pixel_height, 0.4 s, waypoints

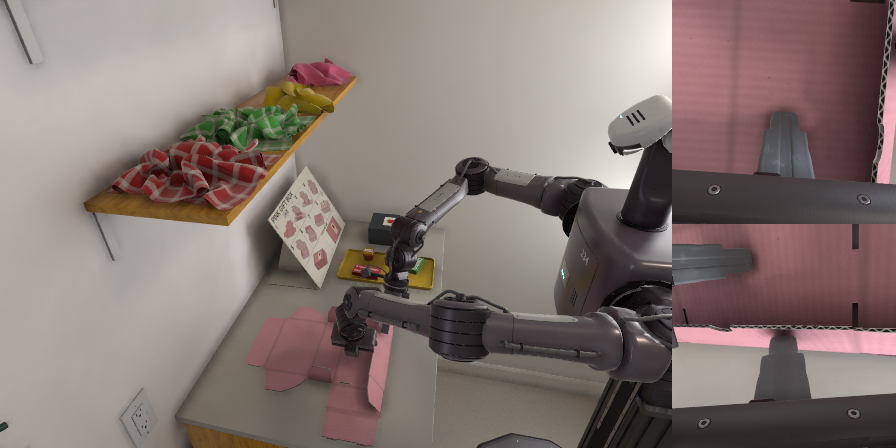R 98 854 815, -22 91 -34, 22 39 90, 0. L 13 894 774, 5 94 35, 97 3 -24, 0. Base. Camera 911, -2 53 85, 100 5 0

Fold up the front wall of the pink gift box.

R377333024497496490501 L357354000498500496501 B500500500
